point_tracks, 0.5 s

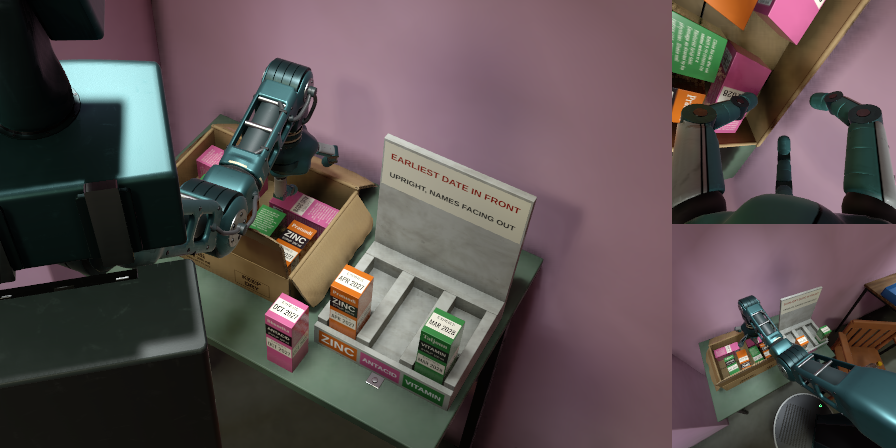R -59 -102 1546, 17 18 97, 38 -92 10, 69, tips 0 -44 152, 37 21 152, -37 21 152. Camera 2002, 3 -65 -76
0: (284.9, 145.8, 1.430)
1: (290.6, 187.7, 1.541)
2: (310.6, 140.6, 1.550)
3: (0.000, -0.044, 0.152)
4: (0.037, 0.021, 0.152)
5: (-0.037, 0.021, 0.152)

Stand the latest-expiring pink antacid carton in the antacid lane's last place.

0: (281.0, 141.5, 1.428)
1: (279.6, 181.0, 1.543)
2: (325.2, 153.8, 1.536)
4: (0.039, 0.022, 0.152)
5: (-0.039, 0.022, 0.152)
